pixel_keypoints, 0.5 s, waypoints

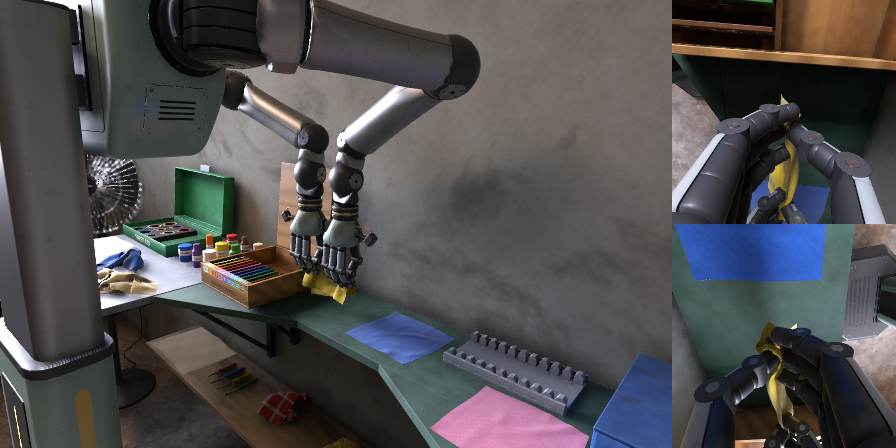R 17 128 990, -2 97 24, -71 15 -69, 1, tips 0 -14 145, 23 -3 145, 0 4 148, -23 -2 146. L -65 106 1070, -2 97 24, 71 -16 68, 0, tips 0 12 146, 23 4 144, 0 -5 148, -23 3 146. Base. Camera 454, 2 -97 -24

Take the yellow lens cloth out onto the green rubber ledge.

R518539536518608533515610538t500509496i500500500m500492497r500498498 L484521533487586532481590533t500490496i500500500m500509496r500502499 B500500500
